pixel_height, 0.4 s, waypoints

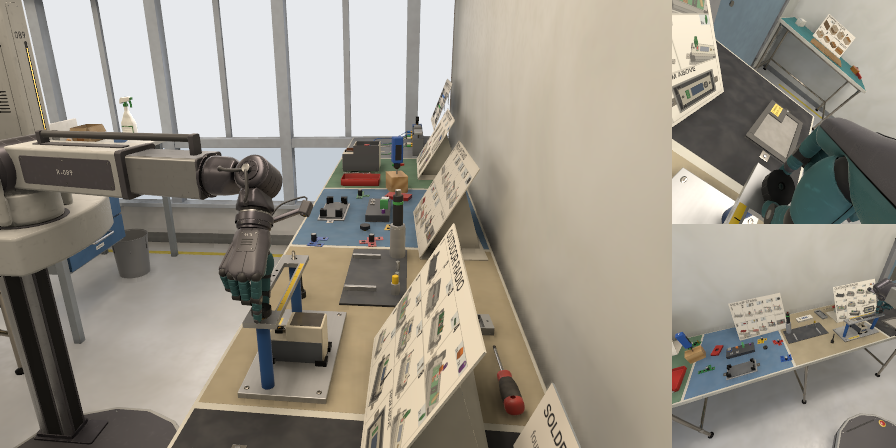R -140 419 749, 4 100 -1, -17 0 -99, 8, tips 15 27 122, 16 68 123, 7 31 73, -8 29 66, -17 30 57. Base. Camera 587, -1 34 94, 100 3 0

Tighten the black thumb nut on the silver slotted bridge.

R259308168502571501492t501516496i501487497m500500498r500500497l500500500 B500500500
